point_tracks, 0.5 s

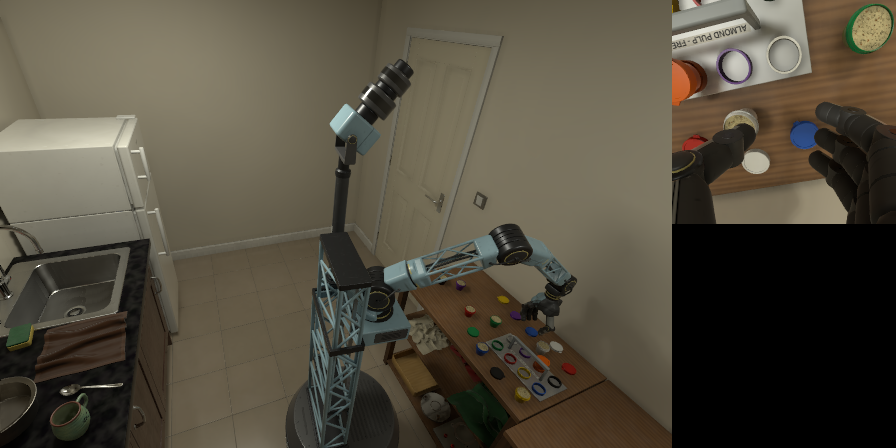R 940 471 1538, -7 85 53, -12 -53 84, 63, tips 0 -43 175, 30 41 178, 0 44 178, -30 41 178. Base. Camera 1261, 7 -85 -53
0: (545.2, 304.8, 1.475)
1: (540.4, 330.1, 1.503)
2: (529.1, 316.2, 1.573)
3: (0.000, -0.043, 0.175)
4: (0.030, 0.041, 0.178)
5: (0.000, 0.044, 0.178)
6: (-0.030, 0.041, 0.178)
base: (0.000, 0.000, 0.000)

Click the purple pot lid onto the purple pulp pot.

0: (532.4, 288.9, 1.595)
1: (527.9, 312.5, 1.625)
2: (518.8, 300.6, 1.693)
3: (0.000, -0.043, 0.176)
4: (0.030, 0.042, 0.178)
5: (0.000, 0.041, 0.178)
